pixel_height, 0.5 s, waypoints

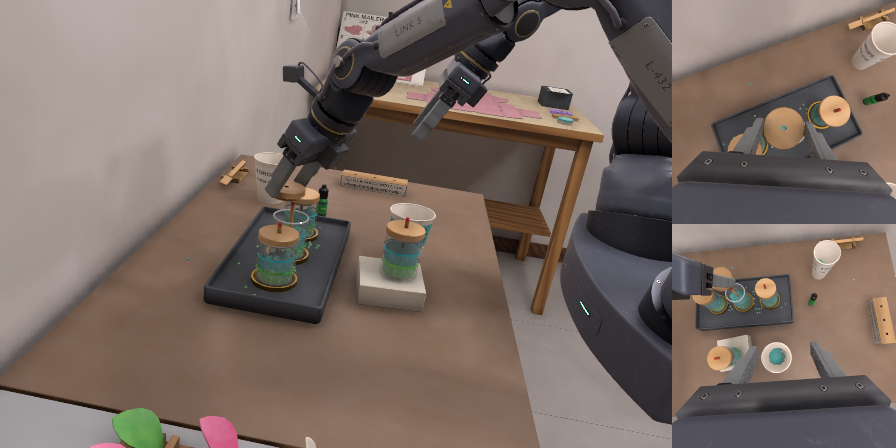R 173 232 1009, -47 88 7, 15 0 99, 74. L -34 317 892, -39 88 28, 59 0 81, 58. Base. Camera 462, 5 39 92, 99 -12 0

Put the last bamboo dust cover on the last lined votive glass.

R420125231 L296180147500504500494 B500500500
